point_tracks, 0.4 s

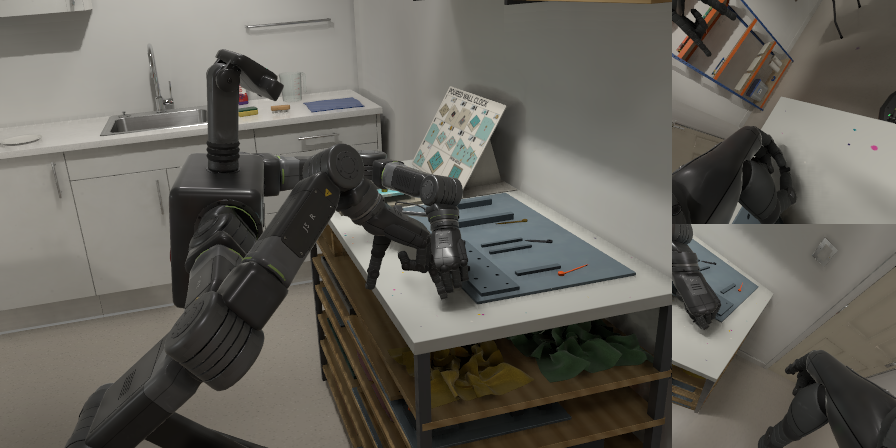R 112 88 1038, 7 93 36, 99 -9 6, 65, tips 15 -9 124, 15 99 126, 7 44 74, -10 40 66, -21 39 60. L 231 150 1350, 21 92 32, 19 -36 91, 2, tips 18 -34 107, 18 -57 108, 7 -44 67, -10 -42 60, -22 -40 54. Base. Camera 645, -7 -93 -36
0: (401.8, 208.0, 0.995)
1: (378.0, 280.3, 1.036)
2: (430.0, 275.1, 1.040)
3: (0.015, -0.009, 0.124)
4: (0.015, 0.099, 0.126)
5: (0.007, 0.044, 0.074)
6: (-0.010, 0.040, 0.066)
7: (-0.021, 0.039, 0.060)
10: (436.1, 242.4, 1.311)
11: (445.1, 292.2, 1.360)
12: (444.8, 297.1, 1.339)
13: (0.018, -0.034, 0.107)
14: (0.018, -0.057, 0.108)
15: (0.007, -0.044, 0.067)
16: (-0.010, -0.042, 0.060)
17: (-0.022, -0.040, 0.054)
base: (0.000, 0.000, 0.000)

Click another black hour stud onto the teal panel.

0: (401.8, 208.0, 0.995)
1: (378.1, 280.3, 1.036)
2: (429.9, 275.1, 1.040)
4: (0.015, 0.103, 0.125)
6: (-0.010, 0.040, 0.065)
10: (422.4, 245.3, 1.320)
11: (446.5, 291.8, 1.358)
12: (446.1, 296.2, 1.339)
13: (0.018, -0.035, 0.106)
14: (0.019, -0.055, 0.107)
17: (-0.021, -0.040, 0.054)
